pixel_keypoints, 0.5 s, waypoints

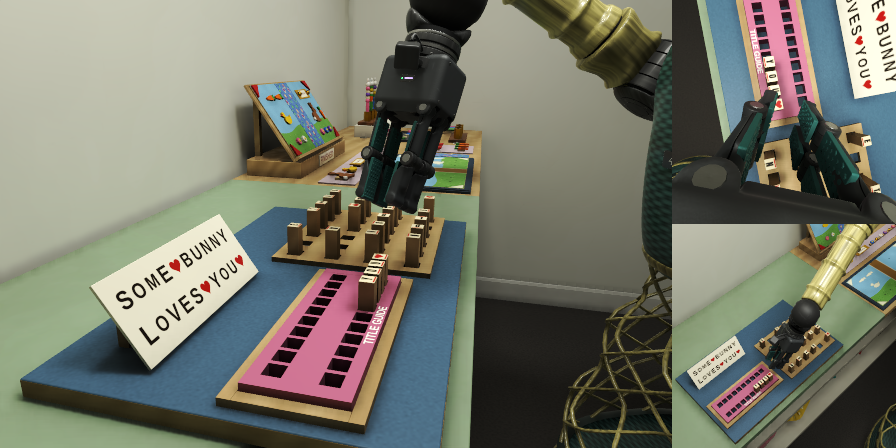R 59 -38 568, -29 96 -4, -75 -20 63, 26. Camera 1036, 1 -95 -30

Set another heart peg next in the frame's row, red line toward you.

R612296662579425695566416706
